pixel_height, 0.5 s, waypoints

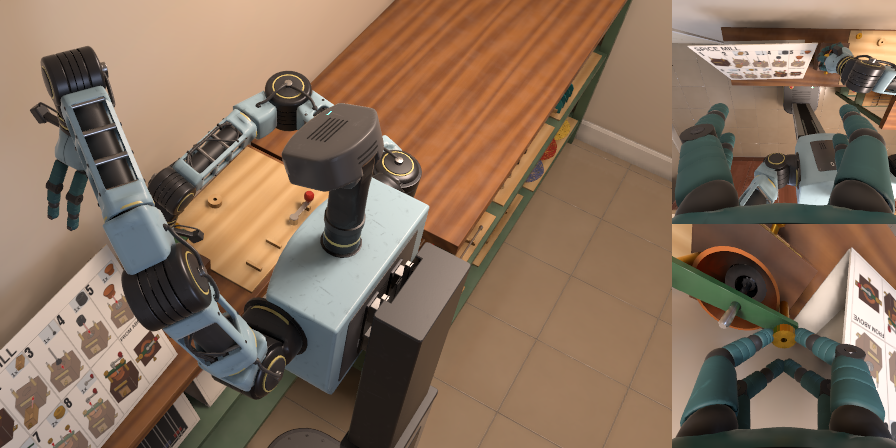R -258 1402 1079, -31 95 -1, 2 0 -100, 18, tips 18 -17 130, 19 17 130, -19 5 126, -19 -6 126. L -274 989 890, 0 100 0, 51 0 86, 112, tips 19 66 131, 19 -66 131, -19 -66 131, -19 66 131. Base. Camera 1572, 7 76 65, 100 -9 0

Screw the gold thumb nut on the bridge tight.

R146254171500613501486t499500500i500499500m500499500r500499500 L092188583 B500500500
